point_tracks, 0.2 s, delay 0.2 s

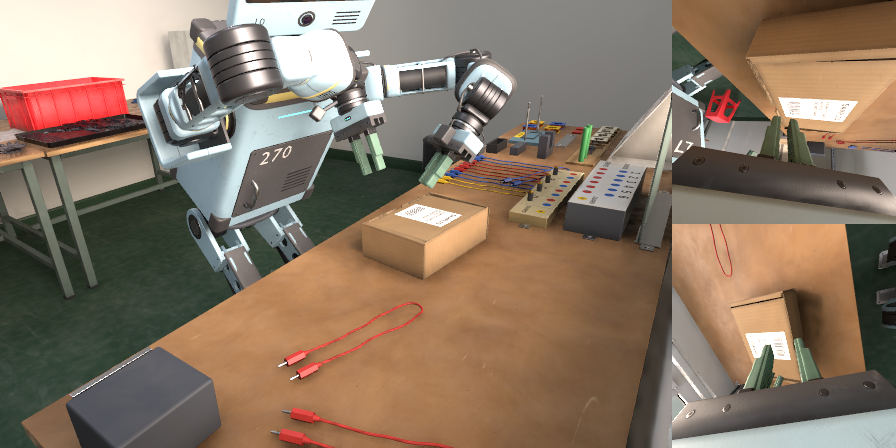R 76 -118 944, 33 94 8, -63 15 76, 30. L 197 -93 981, -57 82 5, 41 34 -84, 11. Base. Camera 445, -5 -91 -40
0: (352.9, 109.5, 0.934)
1: (380.3, 162.5, 0.925)
2: (363.4, 168.5, 0.963)
10: (459.8, 132.8, 0.974)
11: (431.3, 181.3, 0.967)
12: (422.8, 177.5, 0.994)
base: (0.000, 0.000, 0.000)

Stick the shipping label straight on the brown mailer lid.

0: (352.9, 109.5, 0.934)
1: (380.3, 162.5, 0.925)
2: (363.5, 168.4, 0.963)
10: (484.4, 114.4, 1.018)
11: (460.2, 161.7, 1.004)
12: (446.0, 156.7, 1.046)
base: (0.000, 0.000, 0.001)
